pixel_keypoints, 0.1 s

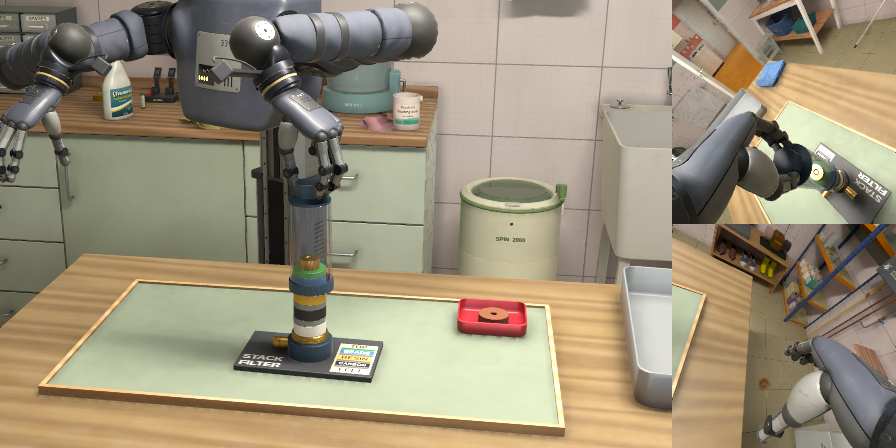R -510 -97 1664, 0 95 33, -58 26 -77, 96, tips 15 -12 123, 21 106 124, 4 106 125, -13 107 122, -28 104 102. L -39 -56 1406, 0 94 33, -83 -18 53, 31, tips 15 -24 124, 24 -69 125, 6 -69 125, -10 -43 56, -22 -42 51. Base. Camera 693, 0 -95 -33

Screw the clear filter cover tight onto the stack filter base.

R195310500 L472341506461460501484464510t502478494i499511497m500510496r500500500l500500500 B500500500
